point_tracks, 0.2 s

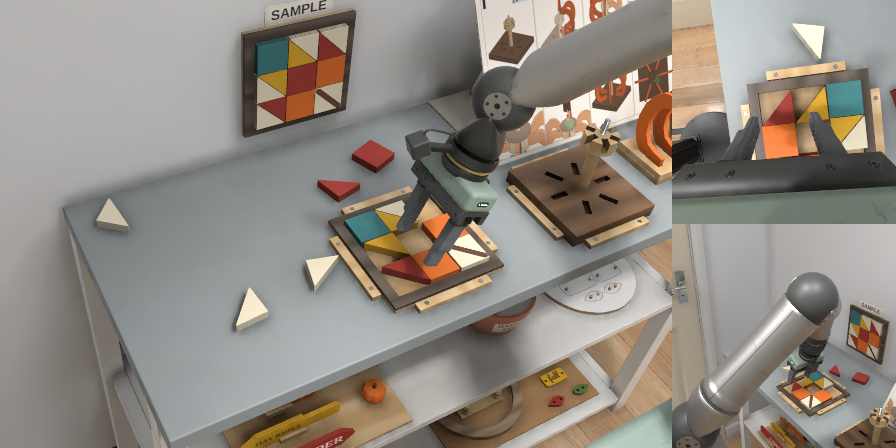R 112 21 1066, -40 76 52, -45 -65 61, 60. Camera 823, 8 -71 -70
0: (461.8, 167.0, 1.003)
1: (434.6, 258.8, 1.041)
2: (403.7, 219.2, 1.090)

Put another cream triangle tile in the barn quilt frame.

0: (429.5, 168.3, 0.993)
1: (402.4, 260.3, 1.033)
2: (375.4, 219.6, 1.083)
